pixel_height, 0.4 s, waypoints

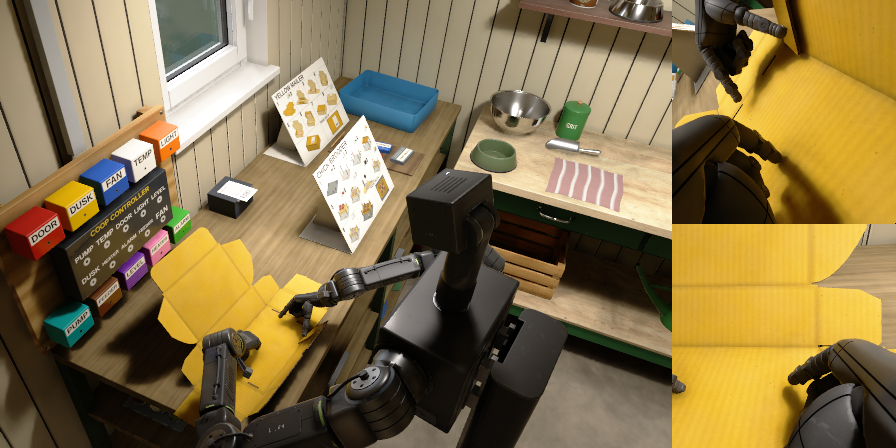R -44 1179 982, -40 76 -51, -71 10 70, 60, tips 14 -10 104, 13 89 104, 5 37 63, -9 34 56, -18 33 50. L -159 1198 876, -15 98 11, -54 1 -84, 58, tips 11 9 103, 13 -86 104, 5 -37 63, -9 -34 56, -18 -33 50. Base. Camera 1210, 4 64 77, 100 -6 0

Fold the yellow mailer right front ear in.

R292324029500500500502t499498499i500500500m500500500r500500499l500500500 L245361001498500500485t505497500i502510502m500499500r500501500l500500500
